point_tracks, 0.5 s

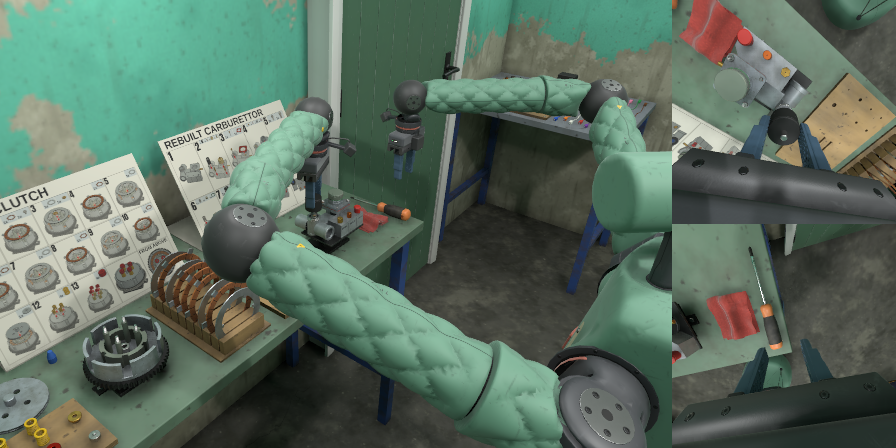R 186 -145 1513, -2 85 52, 63 -39 67, 46. L -55 -62 1342, -2 86 52, -26 49 -83, 40. Base. Camera 1626, 2 -86 -52
0: (406.3, 129.0, 1.451)
1: (395.9, 174.2, 1.491)
2: (408.9, 166.3, 1.535)
10: (312.6, 152.0, 1.280)
11: (309.0, 203.1, 1.317)
12: (316.1, 191.9, 1.367)
base: (0.000, 0.000, 0.000)

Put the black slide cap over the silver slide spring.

10: (312.7, 156.9, 1.287)
11: (309.7, 206.6, 1.328)
12: (315.6, 197.2, 1.370)
